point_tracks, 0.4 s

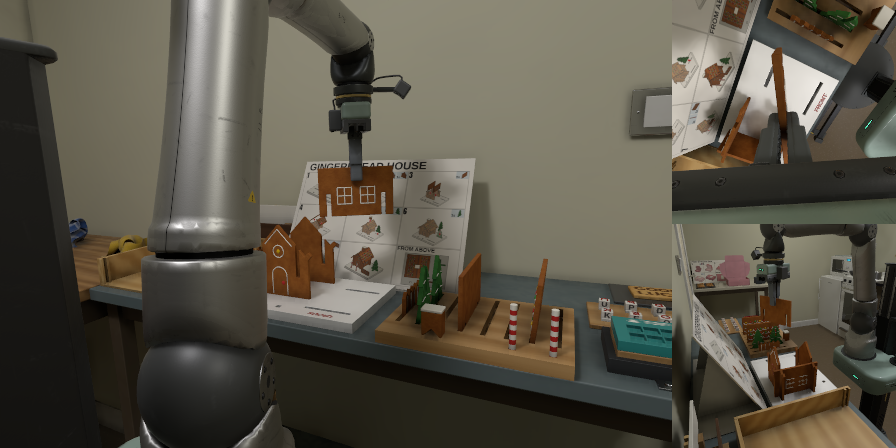R 36 -91 774, 4 98 17, 4 17 -98, 6. Base. Camera 299, -4 -98 -18
0: (352.7, 104.5, 0.754)
1: (354.5, 172.5, 0.787)
2: (355.7, 173.3, 0.762)
base: (0.000, 0.000, 0.000)

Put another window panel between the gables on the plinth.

0: (335.0, 107.9, 0.773)
1: (334.9, 174.2, 0.806)
2: (339.5, 174.9, 0.782)
